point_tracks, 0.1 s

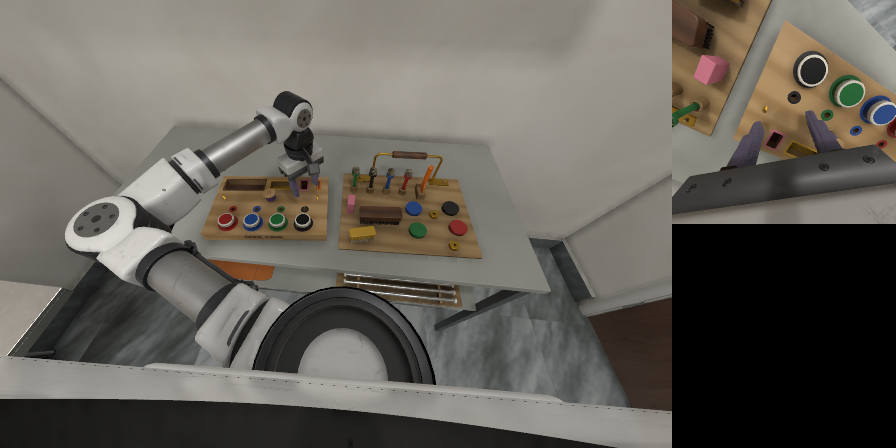R -89 -109 655, 0 56 83, -75 55 -37, 59. Base. Head 4 56. Camera 599, 0 -56 -83
0: (299.0, 151.9, 0.555)
1: (315.2, 179.2, 0.669)
2: (293.5, 192.3, 0.640)
base: (0.000, 0.000, 0.000)
head: (0.068, 0.977)

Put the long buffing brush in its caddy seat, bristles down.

0: (316.1, 154.3, 0.553)
1: (327.7, 180.4, 0.669)
2: (310.1, 196.1, 0.635)
